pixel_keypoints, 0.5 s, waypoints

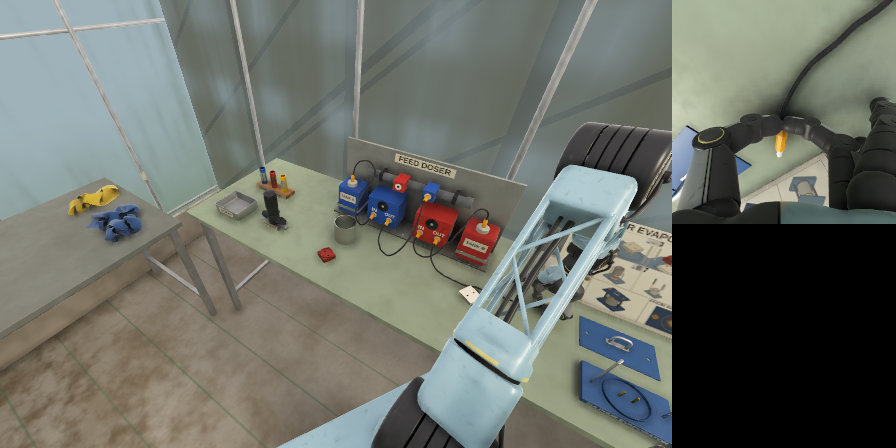R 694 275 967, 0 74 68, -21 -66 72, 0, tips 0 -14 158, 30 114 165, 0 7 161, -30 114 165. Base. Head -23 41. Camera 1704, 0 -76 -65

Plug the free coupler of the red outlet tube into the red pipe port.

R730576468t500522483i500485509m500465469r500485509 B500500500
